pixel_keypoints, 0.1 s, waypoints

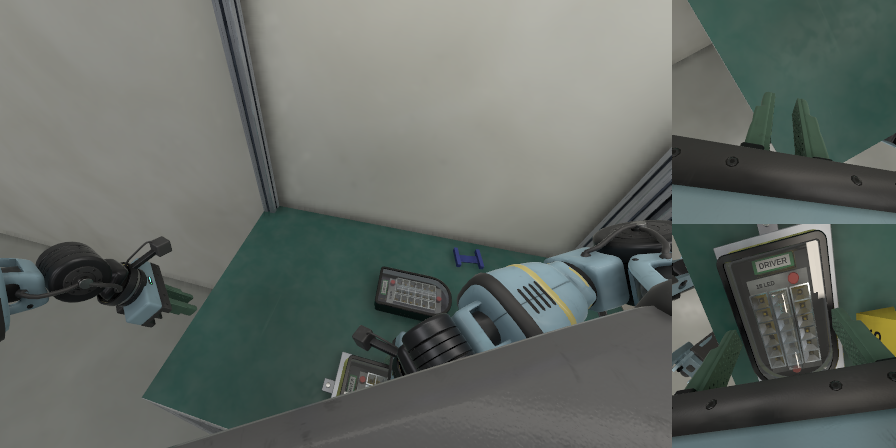R 90 291 501, -17 65 74, 27 -69 67, 92. L -303 162 581, 35 46 82, 56 60 -57, 20. Base. Head -15 46. Camera 650, 0 -70 -72

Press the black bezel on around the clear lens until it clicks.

R573723530543806523553700527 L296593500 B500500500 E504500
